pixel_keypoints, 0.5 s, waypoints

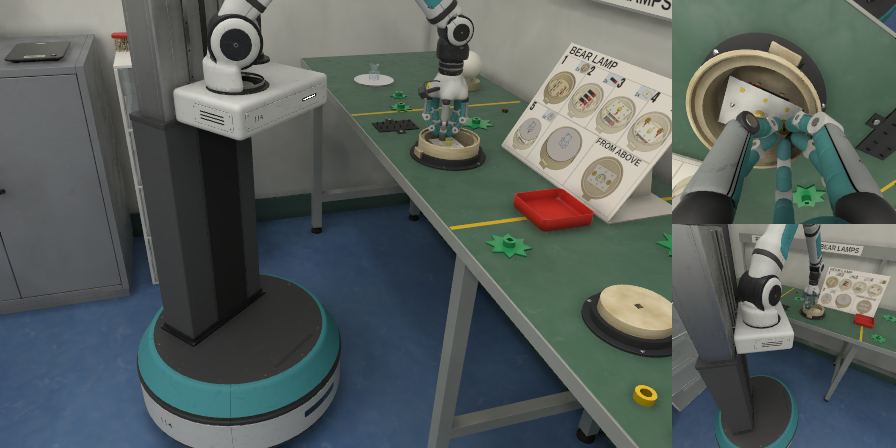R 277 -242 1465, -2 86 51, 21 -49 85, 18, tips 0 -17 146, 16 -5 146, 10 14 147, -10 13 146, -16 -5 147. Base. Camera 1387, 2 -86 -51

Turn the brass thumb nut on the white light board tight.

R611291500613363502598355498t500501499i500500500m500500500r500500500l501500499 B500500500
